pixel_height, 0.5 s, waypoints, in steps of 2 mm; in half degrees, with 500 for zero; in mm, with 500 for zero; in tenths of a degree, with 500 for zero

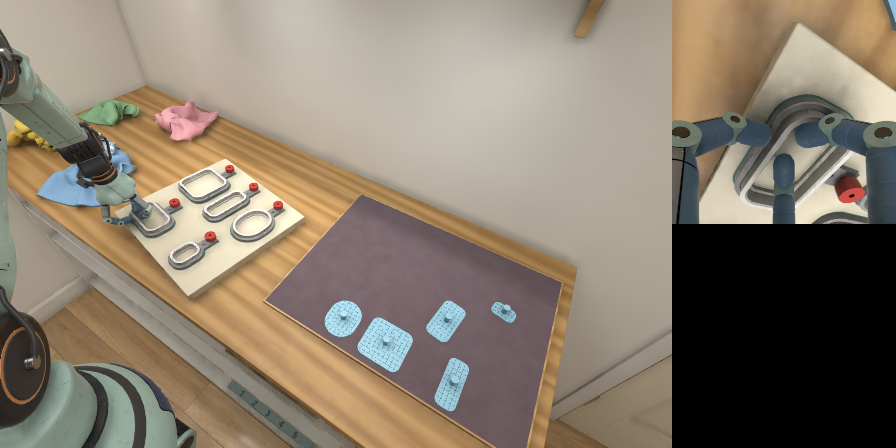R -519 692 668, 9 99 9, 67 -13 73, 23, tips 0 -21 133, 16 9 132, -17 10 133. Base. Camera 1551, 3 72 69, 100 -4 0

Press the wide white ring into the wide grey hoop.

R135208442498501501539t500483508i520512511m481511511 B500500500
